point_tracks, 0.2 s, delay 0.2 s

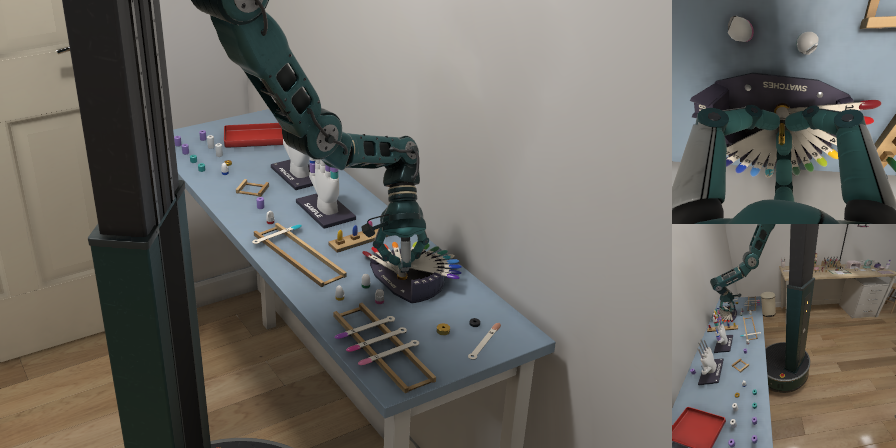R 140 89 1935, 1 86 51, -8 -50 86, 11, tips 0 -14 137, 10 6 137, -14 8 138. Base. Camera 1870, -1 -86 -50
0: (402.1, 216.1, 1.875)
1: (401.6, 268.6, 1.922)
2: (399.4, 260.7, 1.949)
3: (0.000, -0.014, 0.137)
4: (0.010, 0.006, 0.137)
5: (-0.014, 0.008, 0.138)
base: (0.000, 0.000, 0.000)

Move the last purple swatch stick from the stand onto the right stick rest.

0: (402.1, 214.8, 1.873)
1: (401.2, 266.0, 1.925)
2: (399.8, 260.9, 1.943)
3: (0.000, -0.012, 0.137)
4: (0.009, 0.005, 0.136)
5: (-0.010, 0.006, 0.136)
